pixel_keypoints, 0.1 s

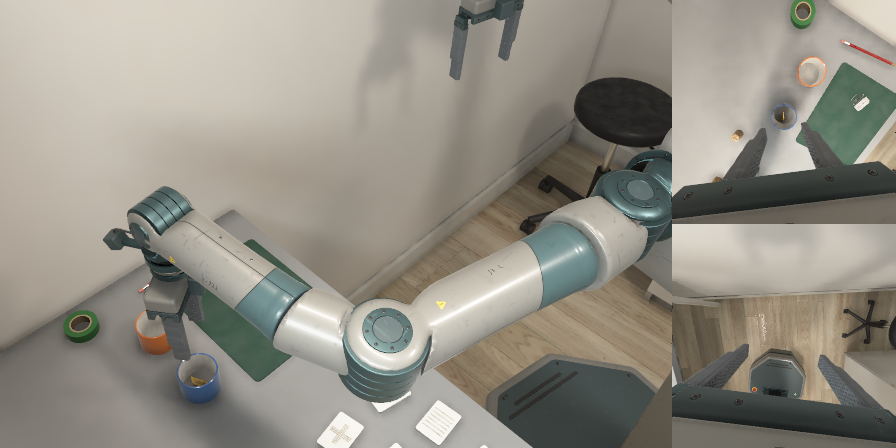R 307 -343 1450, -1 70 71, 83 -39 40, 128. L -235 175 1088, -1 70 71, 14 -70 70, 64. Camera 1825, 2 -70 -71

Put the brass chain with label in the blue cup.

R652181500616274500667244500 L342588498361629498345693498
